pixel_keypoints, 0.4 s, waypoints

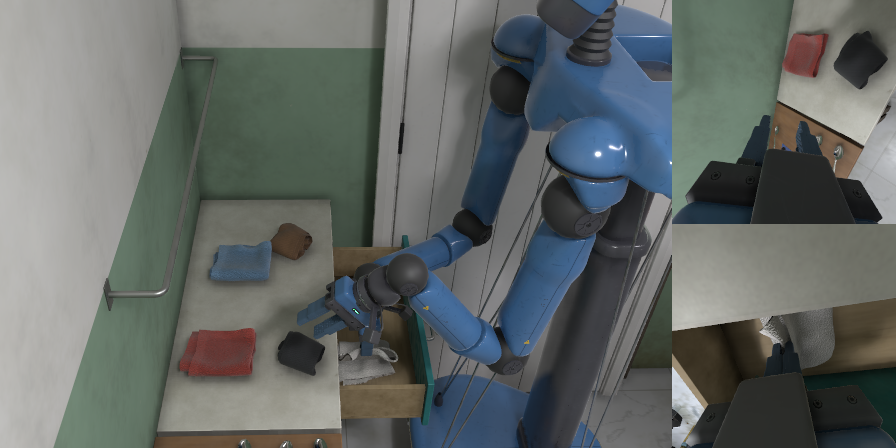R 74 305 1741, -2 81 59, -6 -59 80, 5. L -47 191 1368, -78 46 43, 63 60 50, 39. Base. Camera 2014, 2 -79 -62

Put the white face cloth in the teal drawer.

R529581531528649517527638521 L524609500
